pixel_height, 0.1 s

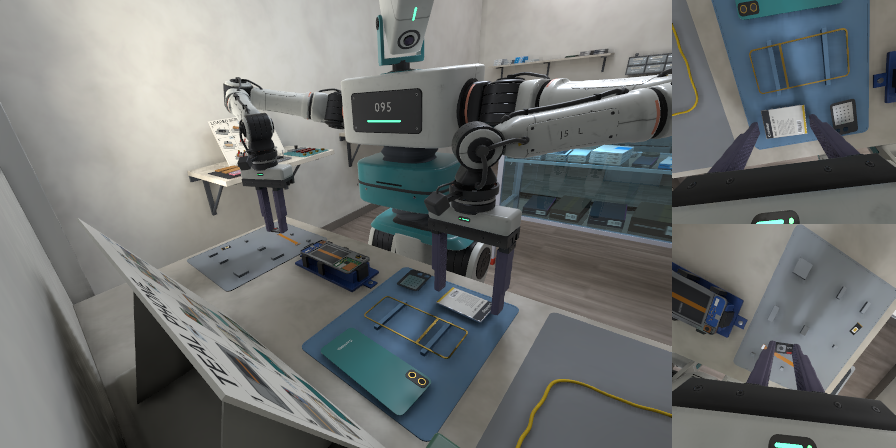R -195 334 784, -1 100 0, -91 -1 42, 32. L 195 361 468, 1 100 0, -68 1 74, 93. Base. Camera 393, -4 40 92, 99 10 0

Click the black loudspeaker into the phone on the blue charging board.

R284227063500465499491 L466292032 B500500500
